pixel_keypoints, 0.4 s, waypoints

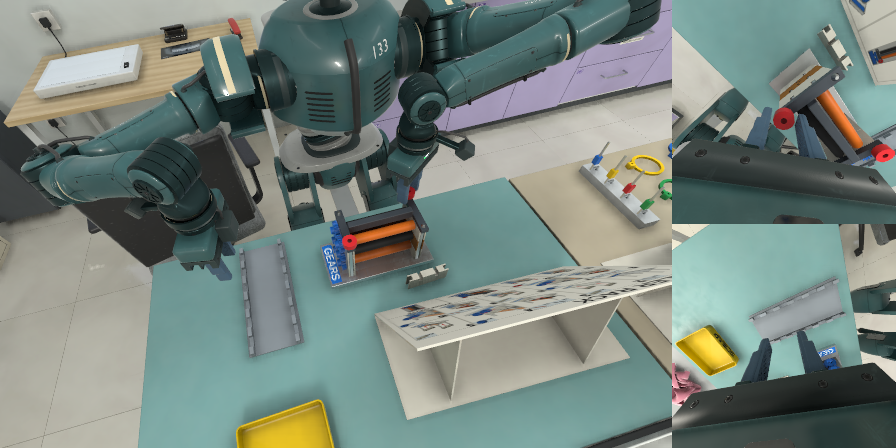R -184 63 553, 7 60 80, -7 -80 60, 37. L 148 -68 680, 7 60 80, -61 66 -44, 34. Base. Camera 661, -7 -60 -80

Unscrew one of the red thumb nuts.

R361489500 L578380500558450522584450479 B500500500
